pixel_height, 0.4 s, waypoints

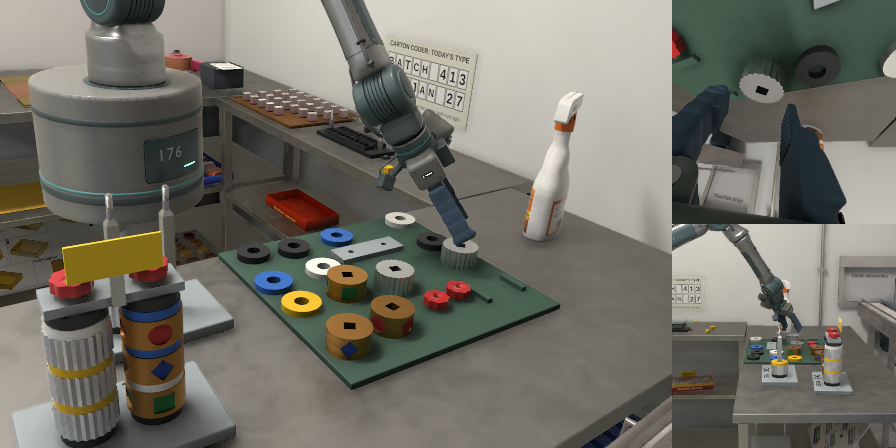R 232 398 957, 59 81 8, -1 -9 100, 64. Camera 477, 3 41 91, 100 -7 0

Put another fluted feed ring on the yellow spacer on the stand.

R459218076500500499500
